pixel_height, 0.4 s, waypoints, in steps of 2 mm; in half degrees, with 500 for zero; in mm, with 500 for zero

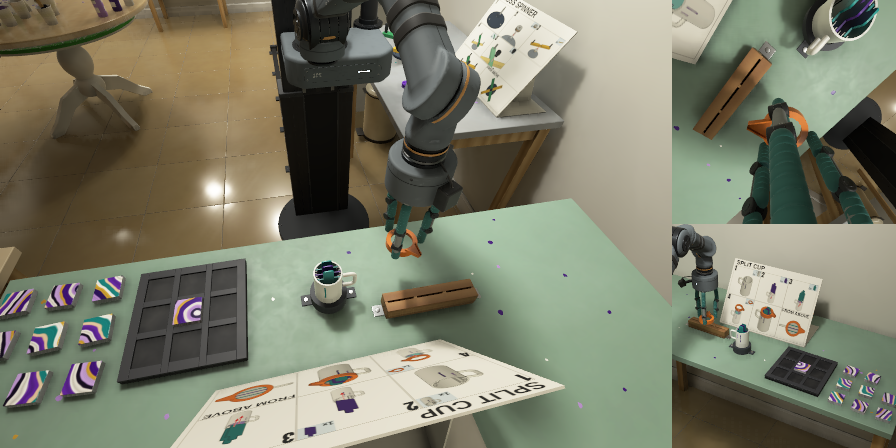R 130 496 386, 0 100 0, -100 0 -8, 59. Camera 1427, 0 76 65, 100 0 0

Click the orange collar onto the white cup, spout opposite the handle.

R387235476500560500489
